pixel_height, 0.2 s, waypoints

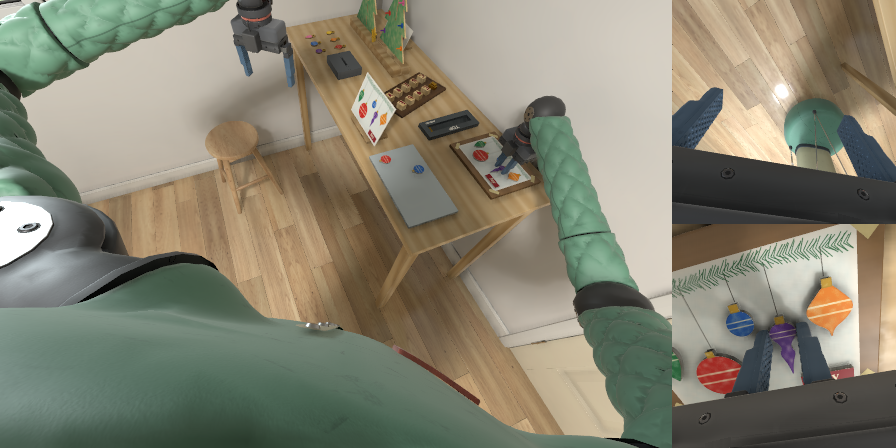R 549 695 610, 0 100 0, 33 0 -94, 25. L -167 413 662, 0 100 0, 93 0 -38, 110. Base. Head 22 60. Camera 721, 0 87 49, 100 0 0

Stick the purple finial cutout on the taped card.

R501166024500500500514 L268074308 B500500500 E499500
